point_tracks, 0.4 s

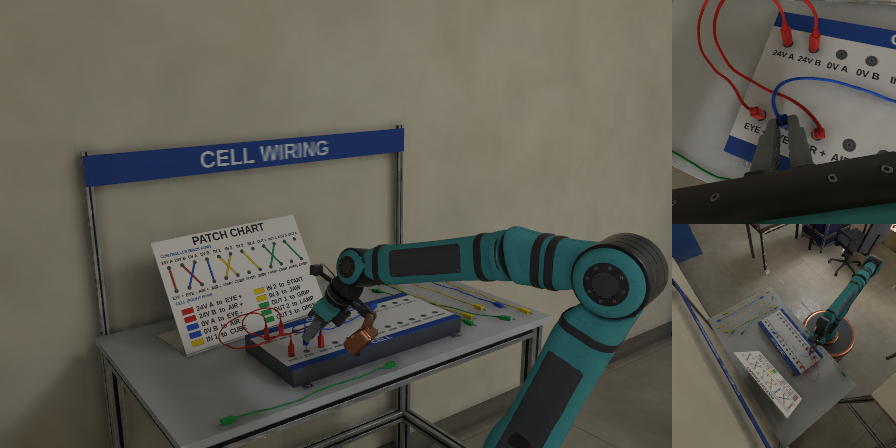R -62 259 1486, -51 73 44, 43 -22 87, 11. Camera 694, -2 -97 -24
0: (335.1, 298.6, 1.433)
1: (305.6, 336.0, 1.473)
2: (311.8, 331.1, 1.500)

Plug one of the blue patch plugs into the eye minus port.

0: (335.5, 299.0, 1.436)
1: (307.2, 335.5, 1.480)
2: (311.2, 332.3, 1.498)
